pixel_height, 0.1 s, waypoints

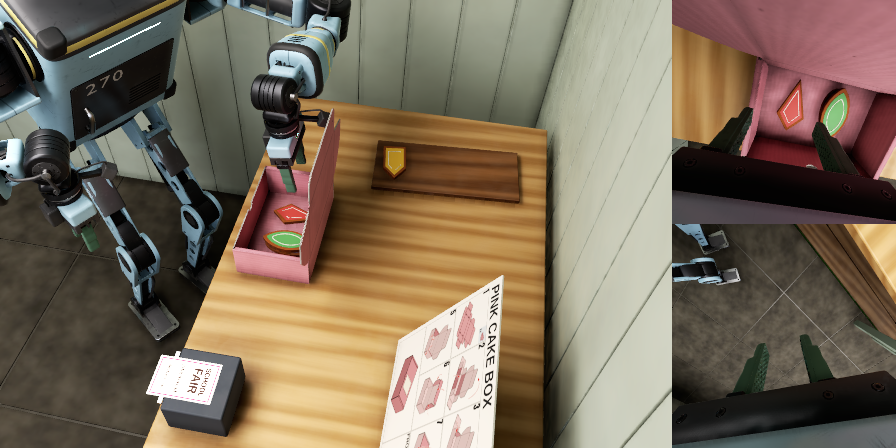R -476 956 774, 0 100 0, 71 0 -71, 40. L -90 995 980, 14 99 -3, -20 0 -98, 75. Base. Camera 1118, 0 77 64, 100 1 0

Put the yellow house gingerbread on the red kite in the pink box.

R085236162500500500500 L302147122502499510500 B500500500
